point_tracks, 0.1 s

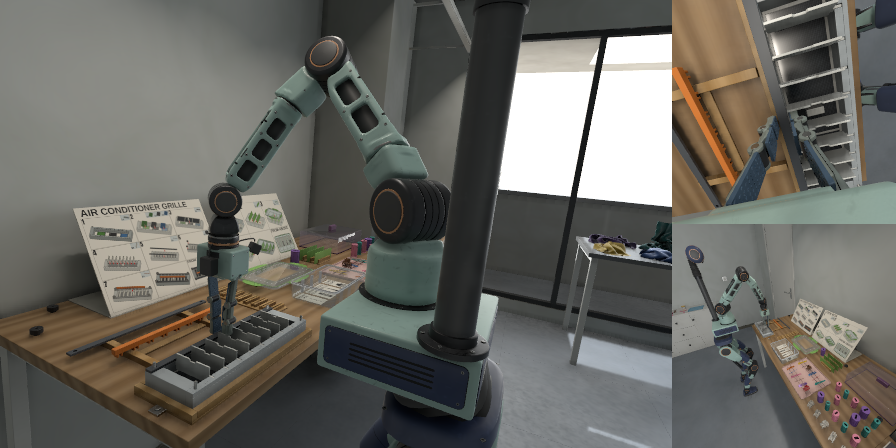R -254 224 826, -8 98 18, 89 16 -43, 21. Base. Camera 1211, 8 -98 -17
0: (221.7, 272.3, 0.804)
1: (213.5, 321.7, 0.835)
2: (227.3, 326.7, 0.817)
base: (0.000, 0.000, 0.000)

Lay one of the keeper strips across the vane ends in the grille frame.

0: (221.6, 272.4, 0.803)
1: (212.8, 321.4, 0.836)
2: (228.0, 326.9, 0.816)
